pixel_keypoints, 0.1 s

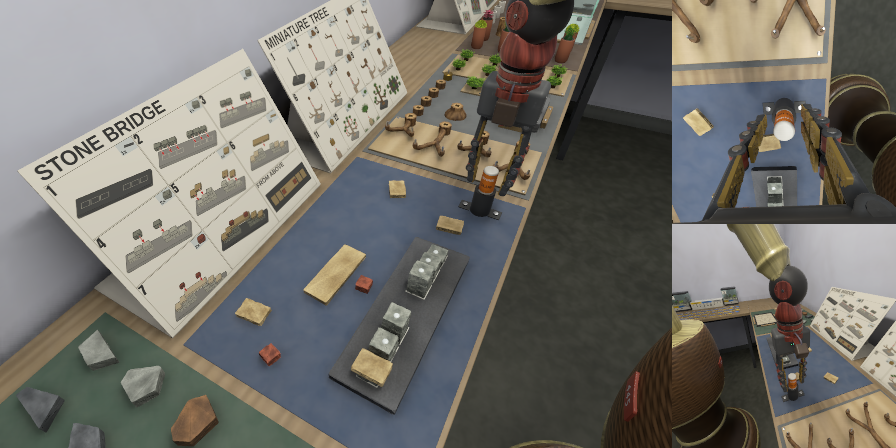R 280 -88 737, 3 71 70, 86 34 -38, 48. Base. Camera 545, -4 -72 -70

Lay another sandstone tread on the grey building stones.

R669338499630417502674436497 B500500500
